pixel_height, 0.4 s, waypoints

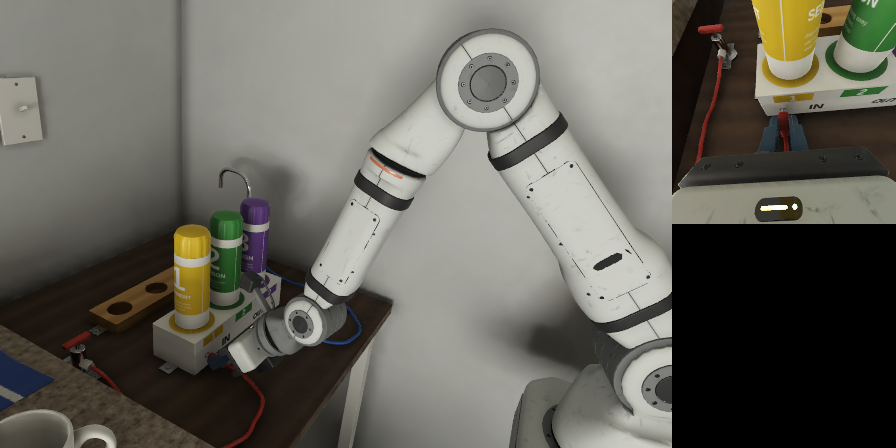R -125 530 610, -65 69 31, 44 1 90, 14. Base. Camera 562, 5 40 92, 99 -13 0

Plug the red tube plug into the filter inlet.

R210353030500500500486 B500500500
